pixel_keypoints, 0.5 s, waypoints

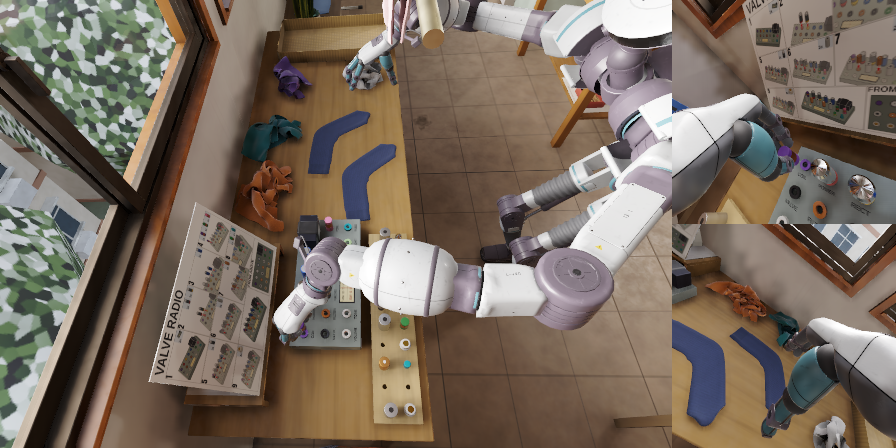R 125 -479 1222, 7 51 86, -100 7 4, 119, tips 21 -14 152, 30 130 154, 6 130 155. L -93 253 920, 8 50 86, 68 -66 32, 14, tips 22 -41 153, 34 -75 154, 9 -75 155. Base. Camera 1867, -7 -51 -86

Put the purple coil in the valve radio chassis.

R536240499 L453626508464643505459652510t501489497i499504498m500505498 B500500500
